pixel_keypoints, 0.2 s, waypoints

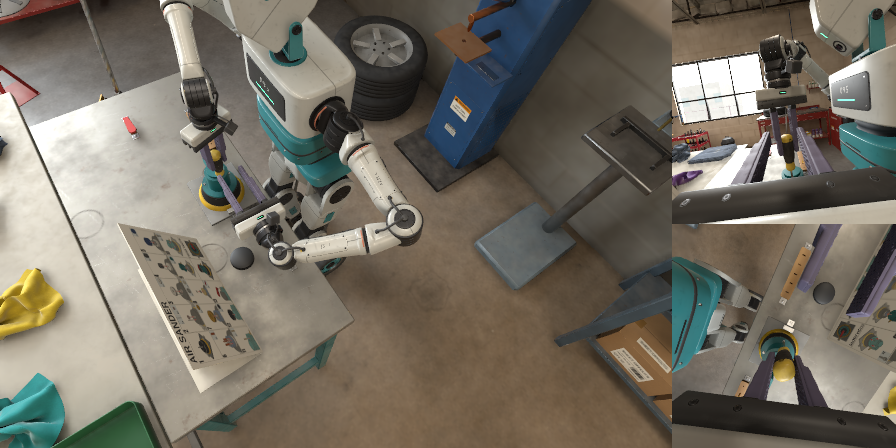R -340 -179 1154, -9 46 88, -62 67 -41, 33. L -271 -125 1055, -55 -78 29, 83 -46 32, 48. Base. Camera 1203, 8 -46 -88

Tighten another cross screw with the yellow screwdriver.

R373365499380402494381411505 L418480500407419500384436499 B500500500
